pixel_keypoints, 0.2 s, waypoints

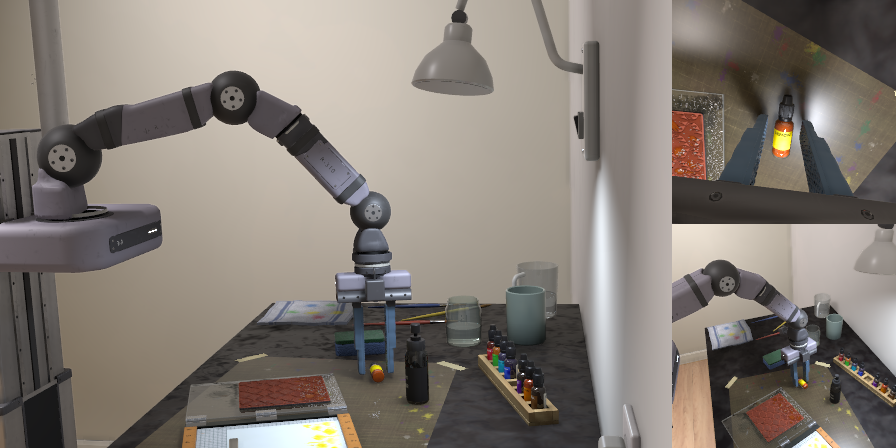R 70 250 1660, 4 100 8, 100 -4 6, 39. Camera 524, -5 -99 -15

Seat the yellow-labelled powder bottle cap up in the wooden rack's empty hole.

R535605514522708502555705502
